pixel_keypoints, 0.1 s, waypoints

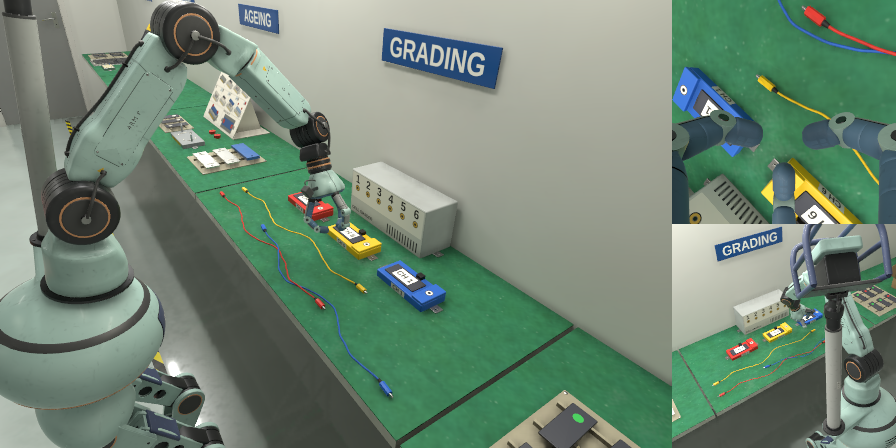R 0 16 1063, 25 96 14, -55 2 83, 33, tips 0 -26 133, 20 12 132, -21 12 132. Base. Camera 686, 2 -86 -50

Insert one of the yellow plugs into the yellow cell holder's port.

R496463505513532507503532501t500503499i500500501m500500501 B499500500
